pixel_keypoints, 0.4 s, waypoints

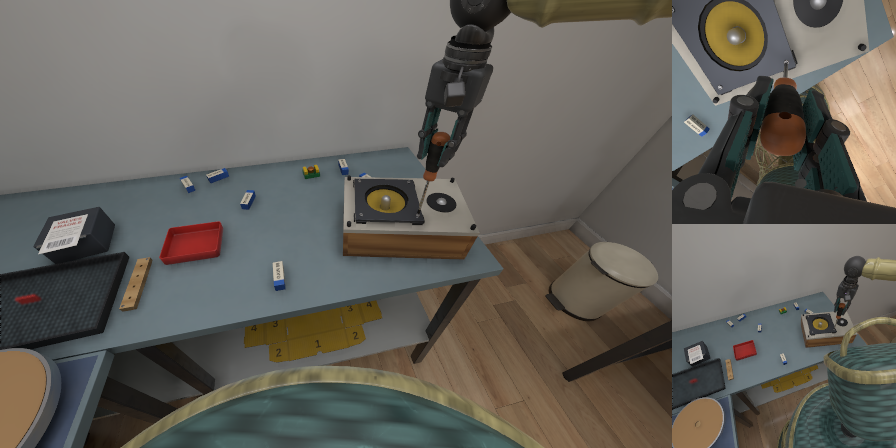R 197 -145 515, 0 70 71, 77 45 -45, 31. Base. Head 3 46. Camera 568, 0 -69 -72

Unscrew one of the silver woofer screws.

R620291503595382509604398498 B500500500
